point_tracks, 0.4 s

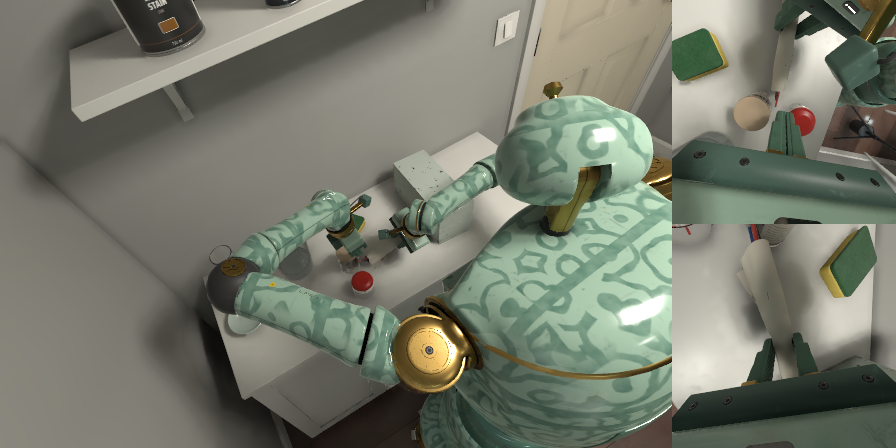R 182 46 1075, -14 30 94, -51 -84 19, 26. L 56 70 977, 34 51 79, 47 64 -61, 0. Base. Camera 936, -19 -61 -77
0: (411.0, 226.8, 0.962)
1: (401.5, 245.6, 1.070)
2: (393.0, 232.1, 1.079)
10: (341.7, 226.7, 0.882)
11: (358.2, 252.0, 0.971)
12: (354.4, 246.9, 0.983)
base: (0.000, 0.000, 0.000)

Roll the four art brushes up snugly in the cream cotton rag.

0: (411.1, 226.7, 0.962)
1: (401.4, 245.2, 1.070)
2: (393.2, 232.4, 1.079)
10: (341.7, 226.7, 0.882)
11: (358.7, 252.6, 0.969)
12: (353.9, 246.2, 0.984)
